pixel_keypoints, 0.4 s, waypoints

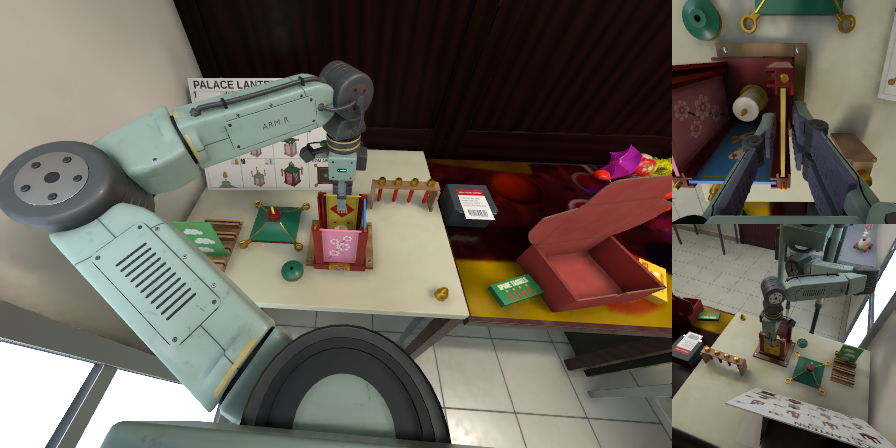R 14 -57 578, 0 63 77, 6 -77 63, 17. Base. Camera 547, 0 -63 -78

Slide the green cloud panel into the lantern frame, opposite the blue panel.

R506383459504460465505444467 B500500500
